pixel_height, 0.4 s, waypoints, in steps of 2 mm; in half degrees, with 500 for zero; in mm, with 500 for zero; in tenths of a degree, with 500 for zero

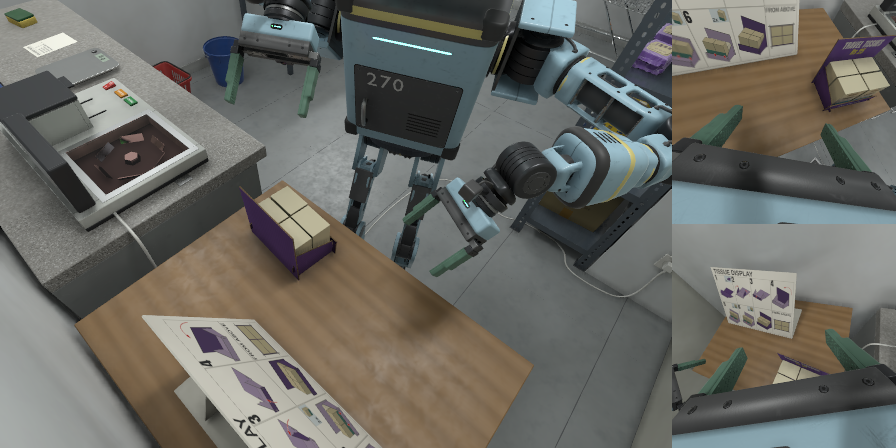R -98 359 521, -20 64 -75, -97 0 26, 110. L 178 573 406, -67 71 -21, -29 0 96, 110. Base. Camera 1644, 2 79 62, 100 -3 0

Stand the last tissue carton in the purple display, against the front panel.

R216084643498478500500 L423242536 B500500500
